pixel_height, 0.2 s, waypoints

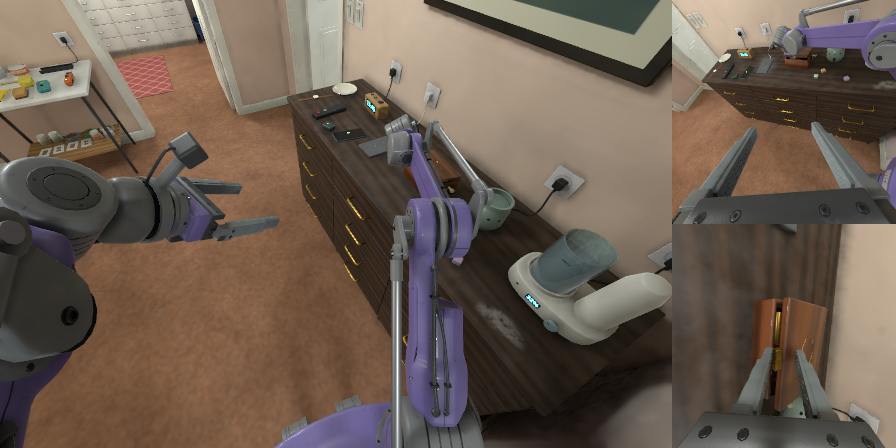R 304 620 756, 51 79 33, 74 -60 29, 33. L -136 321 293, 39 66 64, 75 18 -64, 80. Camera 727, 0 79 62, 100 0 0

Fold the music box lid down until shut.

R418168092499502494499 L251204406
